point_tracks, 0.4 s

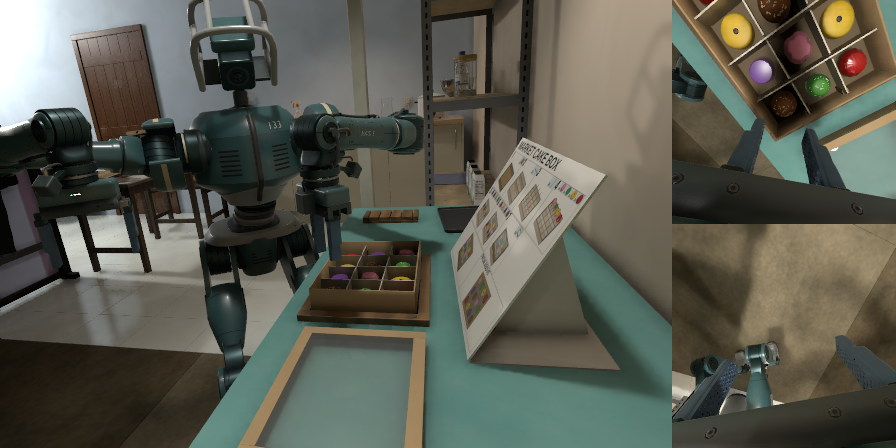R -412 49 687, 9 95 29, -93 18 -32, 110. L -16 46 727, 8 95 29, 53 20 -83, 42. Base. Camera 373, -9 -95 -29
0: (76.3, 182.9, 0.652)
1: (136.9, 243.8, 0.707)
2: (52.2, 259.5, 0.666)
10: (320.3, 183.7, 0.692)
11: (335.5, 253.0, 0.701)
12: (318.0, 244.2, 0.753)
base: (0.000, 0.000, 0.000)

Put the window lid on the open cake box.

0: (76.3, 182.8, 0.652)
1: (136.8, 243.7, 0.707)
2: (52.1, 259.4, 0.666)
10: (320.3, 183.9, 0.693)
11: (335.5, 253.2, 0.701)
12: (318.1, 244.3, 0.753)
base: (0.009, -0.012, 0.024)
